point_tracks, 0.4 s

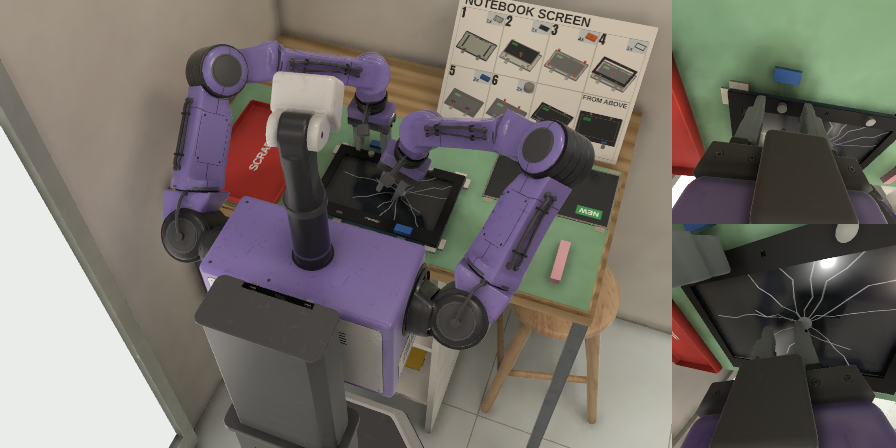R 116 -77 1582, -25 49 84, 88 47 -1, 29. L 83 -176 1648, 6 62 78, 92 27 -29, 50. Base. Camera 1228, -6 -62 -78
0: (407.0, 156.0, 1.482)
1: (378.7, 182.0, 1.583)
2: (398.6, 192.5, 1.582)
10: (370.5, 104.9, 1.554)
11: (386.4, 148.6, 1.638)
12: (357.3, 141.1, 1.658)
base: (0.000, 0.000, 0.000)

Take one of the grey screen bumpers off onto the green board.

0: (407.3, 158.7, 1.490)
1: (378.8, 184.4, 1.591)
2: (398.9, 195.1, 1.590)
10: (369.8, 110.6, 1.562)
11: (385.6, 154.1, 1.645)
12: (356.6, 146.5, 1.665)
